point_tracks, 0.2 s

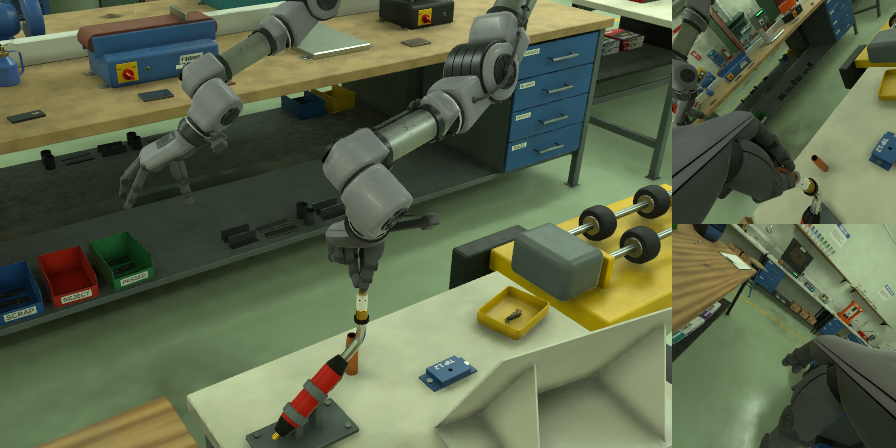R -343 -46 1449, -16 86 48, -93 3 -36, 96, tips 15 -12 123, 26 105 124, 5 106 125, -16 106 122, -40 102 103. L 43 89 1177, -1 87 49, 25 47 -85, 0, tips 14 -40 124, 21 -56 126, 5 -49 123, -12 -43 56, -28 -40 51. Camera 1685, 0 -87 -49
0: (160.5, 142.9, 1.391)
1: (187.8, 198.9, 1.470)
2: (126.7, 200.0, 1.429)
3: (0.015, -0.012, 0.123)
4: (0.026, 0.105, 0.124)
5: (0.005, 0.106, 0.125)
6: (-0.016, 0.106, 0.122)
7: (-0.040, 0.102, 0.103)
10: (364.4, 212.1, 1.119)
11: (364.2, 282.8, 1.168)
12: (360.7, 276.0, 1.185)
13: (0.014, -0.040, 0.124)
14: (0.021, -0.056, 0.126)
15: (0.005, -0.049, 0.123)
16: (-0.012, -0.043, 0.056)
17: (-0.028, -0.040, 0.051)

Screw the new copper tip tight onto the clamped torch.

0: (160.4, 142.7, 1.392)
1: (187.7, 198.7, 1.471)
2: (126.7, 199.8, 1.429)
10: (363.0, 211.4, 1.121)
11: (363.2, 281.8, 1.171)
12: (359.6, 274.9, 1.188)
13: (0.014, -0.039, 0.124)
14: (0.021, -0.057, 0.125)
15: (0.005, -0.050, 0.123)
16: (-0.012, -0.043, 0.055)
